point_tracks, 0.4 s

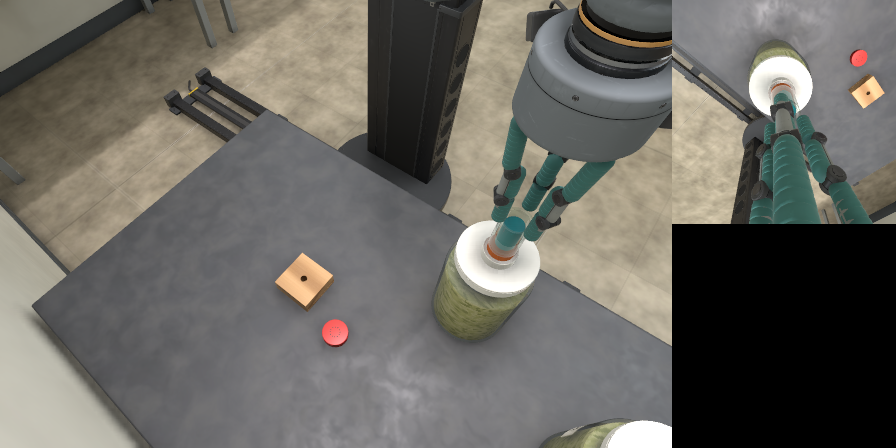R 197 -12 446, 6 53 85, -65 67 -37, 28. Camera 675, -6 -52 -85
0: (567.5, 130.5, 0.344)
1: (532.6, 197.3, 0.454)
2: (510.8, 227.0, 0.437)

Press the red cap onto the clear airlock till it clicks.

0: (571.9, 122.5, 0.337)
1: (542.3, 182.0, 0.454)
2: (503.4, 234.6, 0.422)
